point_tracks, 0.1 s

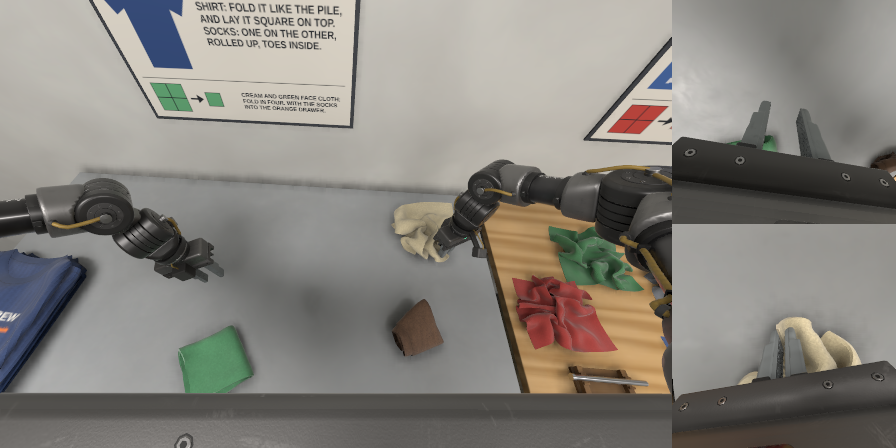R 318 83 832, -6 60 80, -90 31 -31, 5. L -309 125 702, 25 52 82, 94 -32 -8, 33. Base. Head 0 54. Camera 1559, 0 -58 -81
0: (460.1, 227.1, 0.736)
1: (446.5, 249.8, 0.836)
2: (439.9, 252.7, 0.828)
10: (176.3, 252.5, 0.603)
11: (220.2, 270.1, 0.700)
12: (200.8, 276.8, 0.704)
base: (0.000, 0.000, 0.000)
head: (0.001, 0.950)

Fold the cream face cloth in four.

0: (458.8, 228.2, 0.738)
1: (445.6, 250.7, 0.838)
2: (438.7, 253.7, 0.830)
10: (176.7, 252.3, 0.604)
11: (220.5, 269.9, 0.700)
12: (201.0, 276.6, 0.704)
